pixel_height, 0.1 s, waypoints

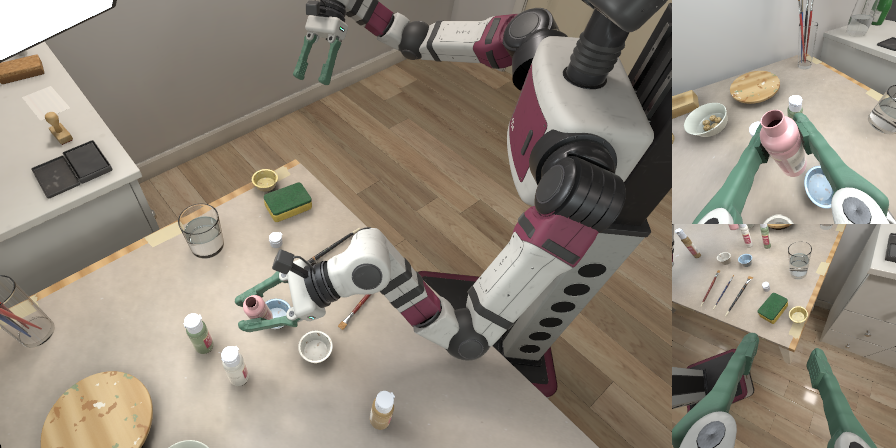R -46 608 913, -30 70 -65, -75 25 61, 62. L -133 673 359, -89 45 -13, -23 -18 96, 24. Camera 819, 1 78 63, 100 -1 0

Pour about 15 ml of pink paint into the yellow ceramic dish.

R311073212501499500500 L239284146508515496496
